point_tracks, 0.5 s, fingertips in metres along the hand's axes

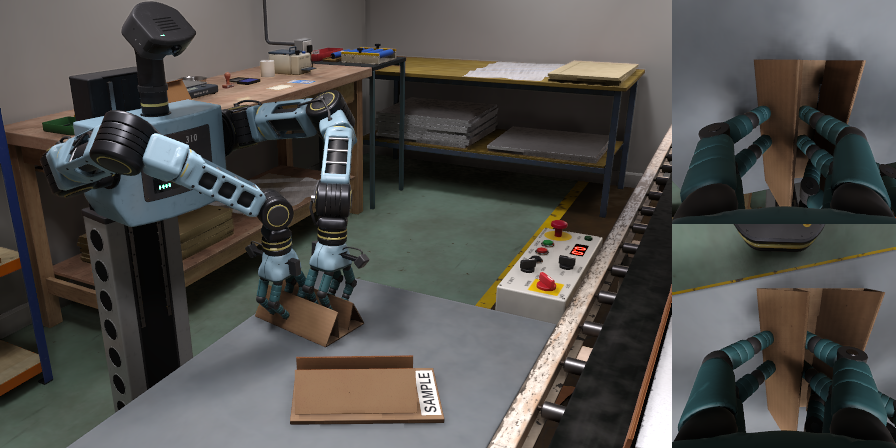R -106 173 1439, 7 91 41, 64 -36 68, 21, tips 19 -17 129, 19 19 131, -19 19 130, -19 -17 128. L -14 163 1441, -4 96 29, -65 19 -73, 27, tips 19 22 131, 19 -21 131, -19 -22 131, -19 22 131. Base. Camera 708, -2 -93 -36
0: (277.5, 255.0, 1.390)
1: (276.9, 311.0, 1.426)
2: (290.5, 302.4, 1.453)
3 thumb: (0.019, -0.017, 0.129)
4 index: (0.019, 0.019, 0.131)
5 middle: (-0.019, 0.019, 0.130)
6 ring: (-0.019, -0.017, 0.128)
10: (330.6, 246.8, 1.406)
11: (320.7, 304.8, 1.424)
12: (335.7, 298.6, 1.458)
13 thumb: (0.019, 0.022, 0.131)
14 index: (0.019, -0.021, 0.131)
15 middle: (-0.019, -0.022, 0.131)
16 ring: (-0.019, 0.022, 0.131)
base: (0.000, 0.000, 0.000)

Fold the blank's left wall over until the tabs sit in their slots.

0: (278.1, 259.5, 1.393)
1: (280.0, 313.3, 1.434)
2: (288.5, 307.8, 1.452)
3 thumb: (0.019, -0.009, 0.126)
4 index: (0.019, 0.001, 0.124)
5 middle: (-0.019, 0.003, 0.124)
6 ring: (-0.019, -0.003, 0.124)
10: (330.8, 252.8, 1.409)
11: (321.7, 310.4, 1.428)
12: (336.1, 304.1, 1.461)
13 thumb: (0.018, 0.019, 0.130)
15 middle: (-0.019, -0.021, 0.131)
16 ring: (-0.019, 0.019, 0.130)
